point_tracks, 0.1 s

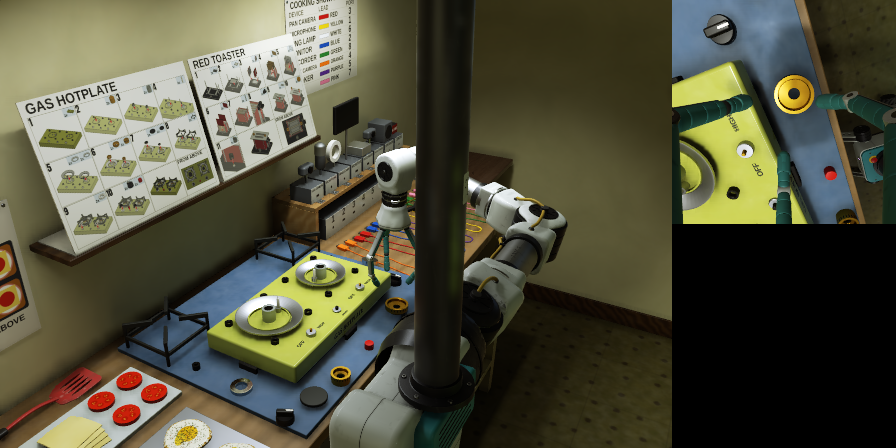R 138 131 1548, 0 90 44, 14 44 -89, 76, tips 0 -44 200, 39 22 199, -38 22 200. Base. Camera 914, -1 -90 -44
0: (391.8, 232.8, 1.495)
1: (385.8, 265.8, 1.591)
2: (394.3, 285.5, 1.506)
3: (0.000, -0.044, 0.200)
4: (0.039, 0.022, 0.199)
5: (-0.038, 0.022, 0.200)
base: (0.000, 0.000, 0.000)

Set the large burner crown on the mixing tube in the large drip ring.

0: (397.8, 249.4, 1.508)
1: (393.8, 281.7, 1.602)
2: (399.0, 301.1, 1.520)
3: (0.000, -0.043, 0.200)
4: (0.038, 0.022, 0.199)
5: (-0.037, 0.022, 0.200)
